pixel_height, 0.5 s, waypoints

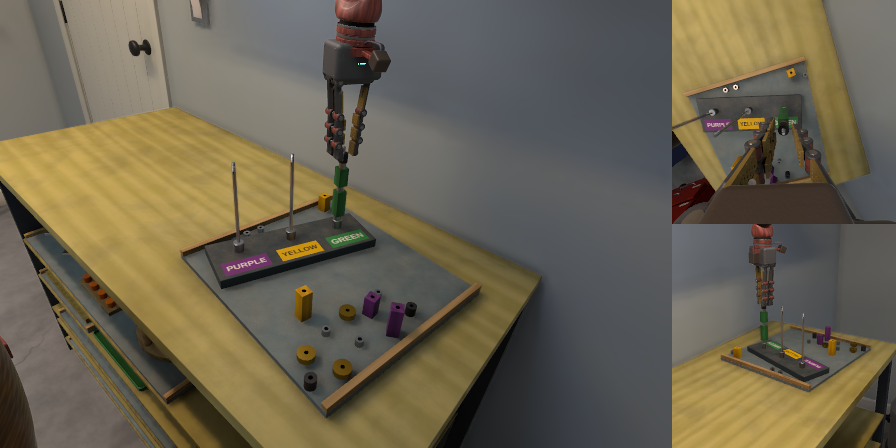R 39 284 706, 0 100 0, 87 0 49, 27. Base. Camera 496, 4 54 84, 100 -8 0

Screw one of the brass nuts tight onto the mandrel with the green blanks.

R361166205501489500510 B500500500
